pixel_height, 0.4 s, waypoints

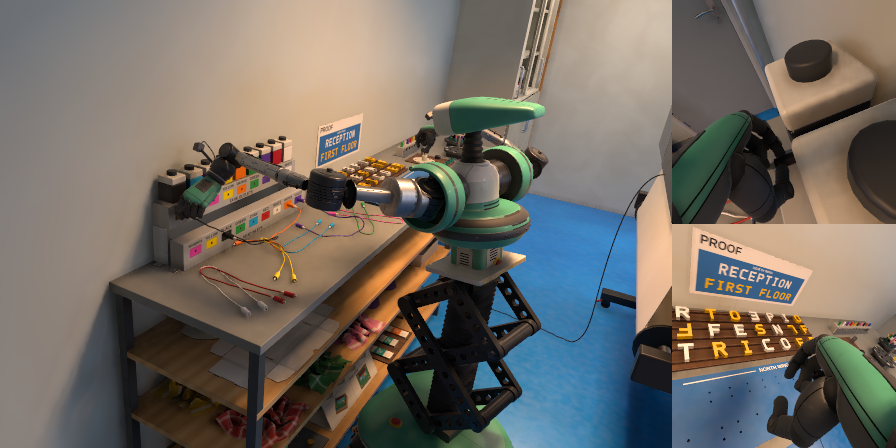R 385 529 2081, -25 96 9, -33 -17 93, 12, tips 17 28 107, 17 66 108, 6 43 75, -10 41 66, -22 39 60. L -371 616 1409, -30 94 14, 44 0 90, 0, tips 15 -38 105, 18 -59 108, 6 -45 63, -10 -42 56, -22 -41 51. Base. Camera 756, 4 39 92, 100 -9 0

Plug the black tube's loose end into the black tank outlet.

R419149228500499500500t500500500i499500500m500500500r500500500l501500500 L185218140499499501504t500504500i500497500m500500500r500500500l500500500 B500500500
